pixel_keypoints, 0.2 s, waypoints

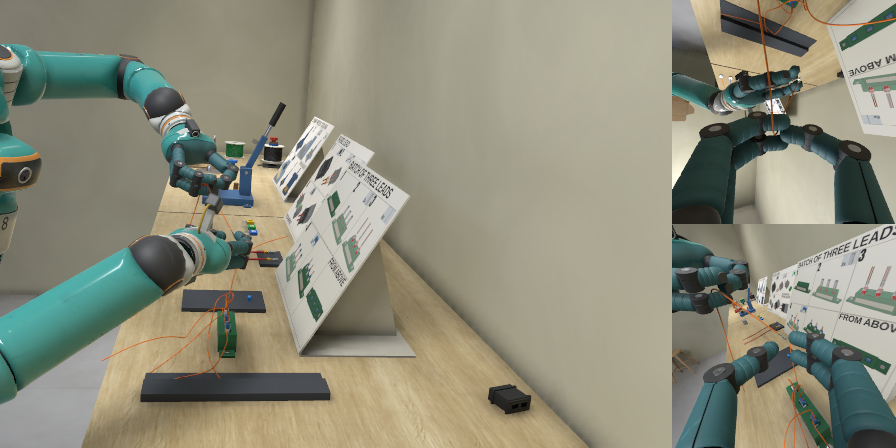R -166 25 1012, 21 -10 97, 92 36 -16, 11, tips 0 -14 146, 12 13 147, -12 14 146. L -190 -55 1033, 48 64 -60, 81 -6 58, 0, tips 0 5 129, 12 -2 130, -12 -2 130. Base. Camera 435, 9 -97 -22

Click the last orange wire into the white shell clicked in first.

R360540506382516505403529504t500500500i500500499m500500500 L351380500384446501371446499t500497498i500503498m500503498 B500500500
